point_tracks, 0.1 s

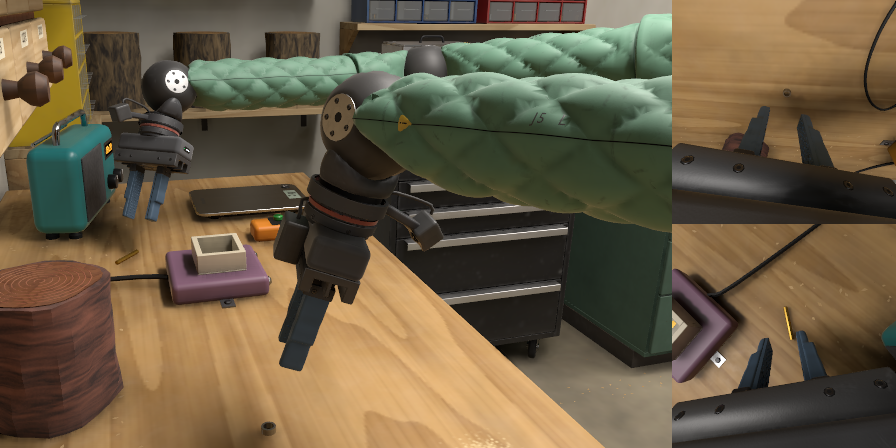R -305 -19 1052, -17 97 -18, -95 -11 30, 30. L -38 107 607, -34 90 27, 9 32 -94, 35. Camera 383, 1 -95 -31
0: (156.7, 138.4, 1.074)
1: (153.9, 212.5, 1.044)
2: (126.3, 209.2, 1.060)
10: (337.2, 221.8, 0.575)
11: (293.5, 357.1, 0.581)
12: (291.5, 327.7, 0.633)

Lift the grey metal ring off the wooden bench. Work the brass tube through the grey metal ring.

0: (154.3, 149.2, 1.076)
1: (151.4, 223.6, 1.047)
2: (124.0, 220.1, 1.063)
10: (327.3, 262.2, 0.582)
11: (278.8, 393.3, 0.589)
12: (279.2, 361.2, 0.641)
